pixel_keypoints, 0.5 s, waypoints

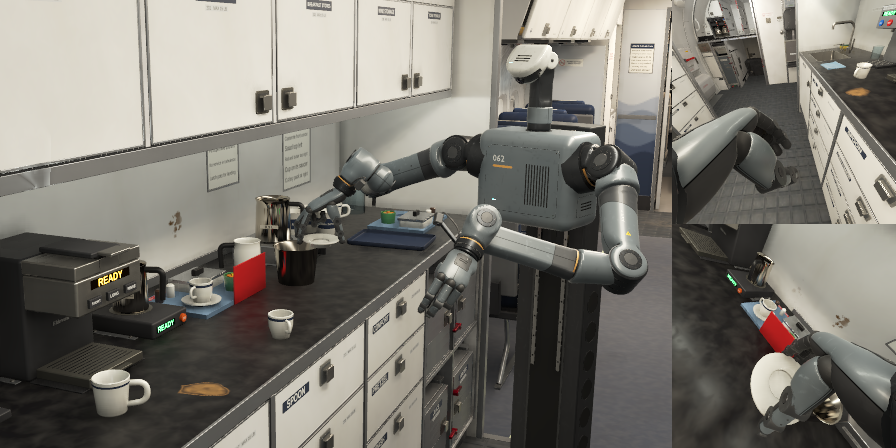R -40 37 2219, -1 98 18, -100 -1 1, 92, tips 18 -8 123, 29 102 125, 6 99 125, -14 43 56. L 193 173 1797, -50 83 25, 15 -21 97, 27, tips 17 -25 123, 25 -68 125, 6 -69 125, -13 -40 67. Base. Camera 664, 0 -98 -21

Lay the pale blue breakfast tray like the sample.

R484451501502519501466518500t501515503i499491502m500494501r500500500 L620550501590614501589624501t500500500i500500500m500500500r500500500 B423511333
